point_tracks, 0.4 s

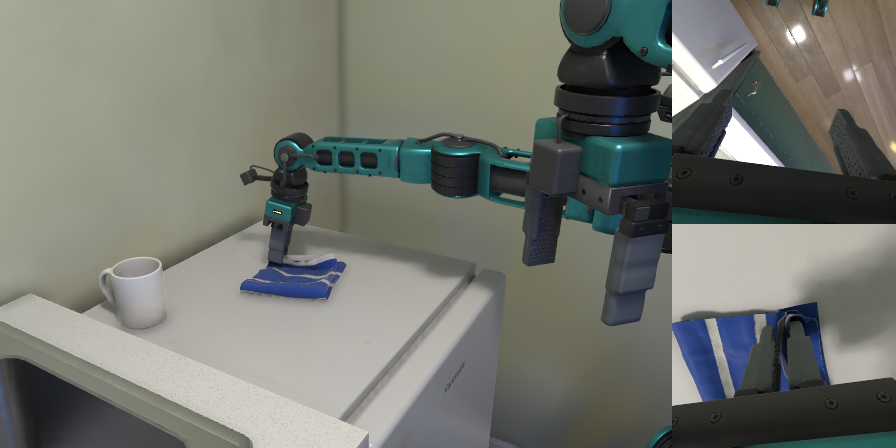R -112 57 1134, -19 89 42, 26 -36 89, 14. L 197 43 479, 1 93 38, 28 36 -89, 94. Camera 511, -1 -93 -38
0: (286.5, 195.9, 1.083)
1: (273.9, 256.0, 1.119)
2: (280.1, 248.8, 1.149)
10: (599.2, 130.4, 0.434)
11: (626.5, 309.4, 0.428)
12: (535.7, 247.6, 0.530)

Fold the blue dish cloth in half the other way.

0: (283.9, 198.2, 1.085)
1: (268.7, 257.2, 1.120)
2: (274.9, 250.1, 1.151)
10: (599.1, 130.5, 0.434)
11: (626.5, 309.5, 0.428)
12: (535.6, 247.7, 0.530)
